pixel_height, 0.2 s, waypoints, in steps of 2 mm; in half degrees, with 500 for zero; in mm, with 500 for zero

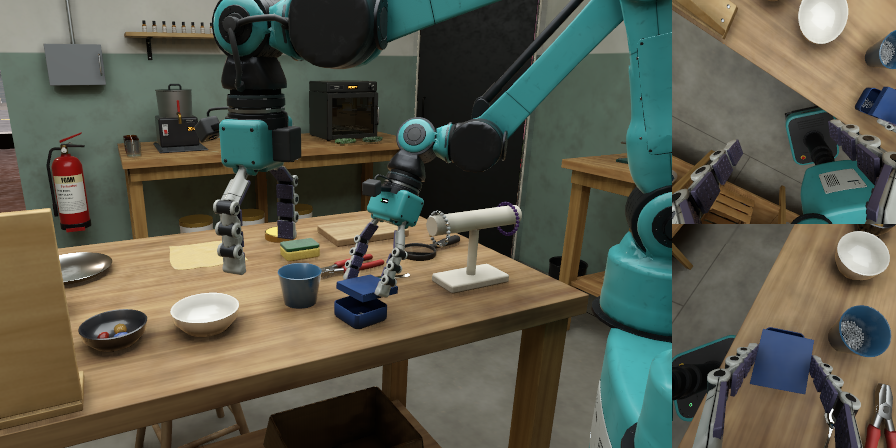R 54 350 812, -35 89 -30, -58 5 81, 74. L -87 216 581, 0 100 0, 36 0 93, 116. Camera 1295, 0 29 96, 100 0 0

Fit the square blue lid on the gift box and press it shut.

R367280472501501499486 L262253539500500500500
